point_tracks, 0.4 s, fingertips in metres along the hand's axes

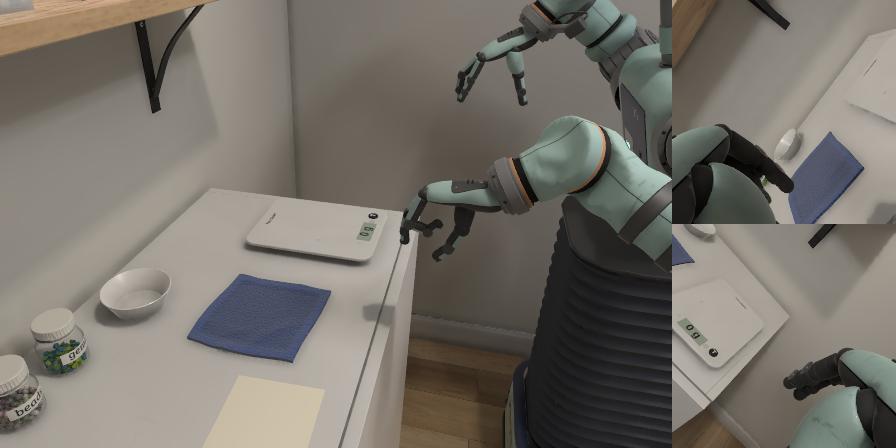R 260 -211 847, 1 86 50, -96 -13 23, 81, tips 13 -10 103, 18 89 104, 3 90 105. L 108 26 634, -35 81 47, 90 44 -8, 19, tips 13 -17 105, 13 -61 105, 5 -37 63. Camera 1270, 0 -86 -50
0: (502.3, 20.2, 0.786)
1: (522.4, 98.9, 0.835)
2: (460.0, 94.6, 0.858)
3 thumb: (0.013, -0.010, 0.103)
4 index: (0.018, 0.089, 0.104)
5 middle: (0.003, 0.090, 0.105)
10: (467.1, 160.3, 0.578)
11: (435.8, 250.5, 0.633)
12: (407.1, 236.5, 0.636)
13 thumb: (0.013, -0.017, 0.105)
14 index: (0.013, -0.061, 0.105)
15 middle: (0.005, -0.037, 0.063)

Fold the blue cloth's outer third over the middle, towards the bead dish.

0: (502.4, 20.2, 0.786)
1: (522.4, 99.0, 0.835)
2: (460.0, 94.7, 0.858)
10: (386.1, 208.0, 0.605)
11: (363.6, 288.7, 0.662)
12: (342.9, 279.1, 0.666)
13 thumb: (0.013, -0.026, 0.103)
14 index: (0.013, -0.053, 0.104)
15 middle: (0.005, -0.037, 0.062)
